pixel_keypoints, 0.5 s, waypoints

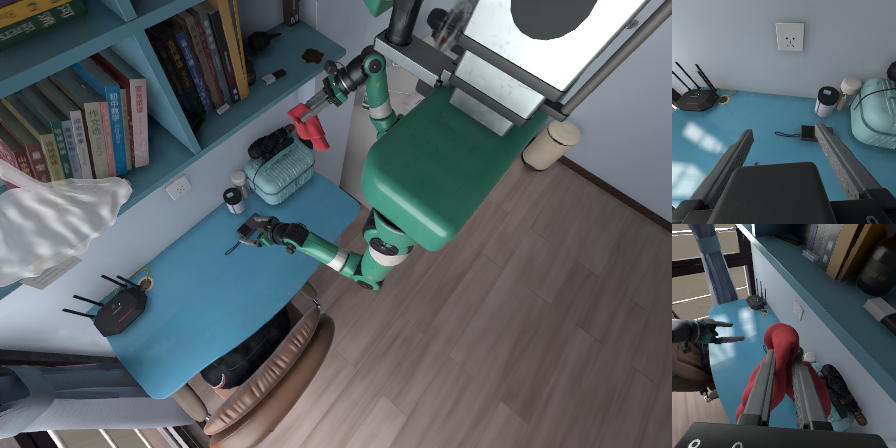R -97 -328 931, -80 44 40, -30 -88 38, 18. L -293 19 1069, -73 -6 68, 45 -79 41, 80. Base. Camera 2092, 8 -42 -90

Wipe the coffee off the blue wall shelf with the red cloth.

R519237437478269422477258421 L435511500422490500406524500 B500500500
